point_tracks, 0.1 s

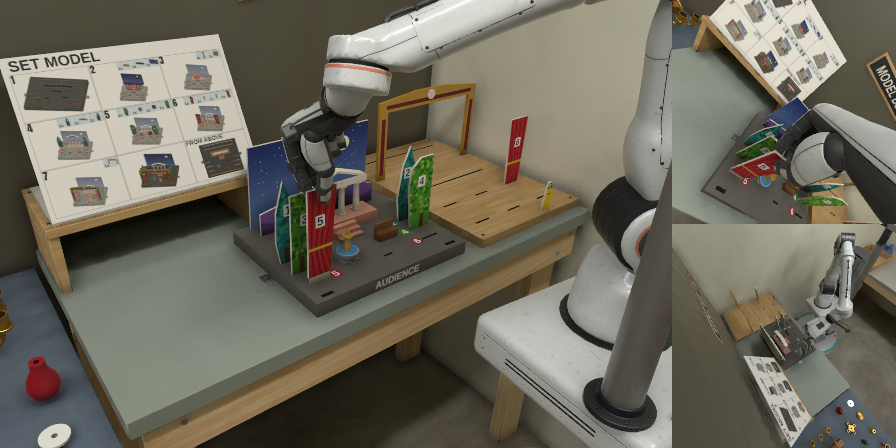R -29 -57 983, 14 77 63, -58 -45 68, 0, tips 21 55 177, 34 76 178, 9 77 177, -14 61 79, -31 59 72. Base. Camera 1436, 1 -88 -48
0: (306.0, 129.1, 0.908)
1: (321.2, 192.1, 0.976)
2: (314.7, 187.3, 0.990)
3: (0.021, 0.055, 0.177)
4: (0.034, 0.076, 0.178)
5: (0.009, 0.077, 0.177)
6: (-0.014, 0.061, 0.079)
7: (-0.031, 0.059, 0.072)
base: (0.000, 0.000, 0.000)

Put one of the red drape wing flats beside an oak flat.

0: (306.8, 132.0, 0.910)
1: (321.9, 194.6, 0.978)
2: (315.4, 189.9, 0.992)
3: (0.023, 0.071, 0.171)
4: (0.032, 0.068, 0.175)
5: (0.008, 0.069, 0.175)
6: (-0.014, 0.062, 0.079)
7: (-0.030, 0.059, 0.072)
